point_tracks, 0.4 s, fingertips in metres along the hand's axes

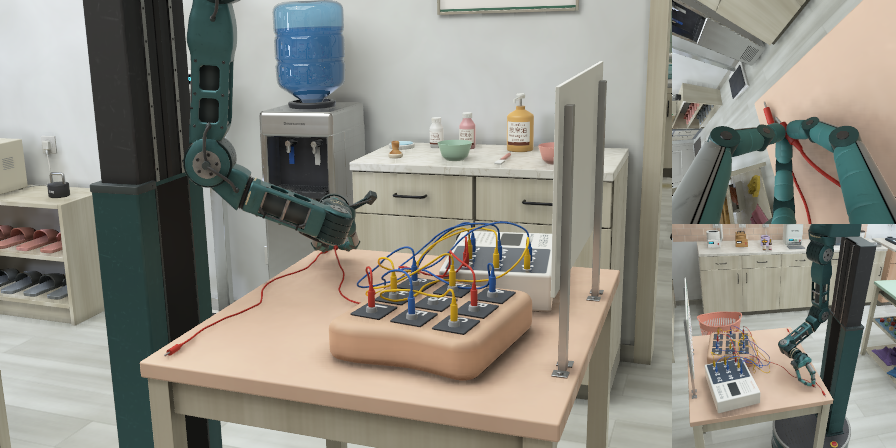R 0 40 1945, 3 44 90, 2 90 -44, 5, tips 0 -8 148, 11 6 150, -11 6 150. Base. Camera 552, -4 -97 -24
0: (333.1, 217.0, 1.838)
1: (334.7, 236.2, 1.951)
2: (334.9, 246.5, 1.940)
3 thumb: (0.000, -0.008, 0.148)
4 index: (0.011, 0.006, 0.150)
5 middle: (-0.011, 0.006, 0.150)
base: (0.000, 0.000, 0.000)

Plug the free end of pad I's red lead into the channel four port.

0: (333.4, 215.4, 1.837)
1: (335.0, 235.6, 1.949)
2: (335.2, 243.8, 1.941)
3 thumb: (0.000, -0.007, 0.148)
4 index: (0.004, 0.002, 0.146)
5 middle: (-0.004, 0.002, 0.147)
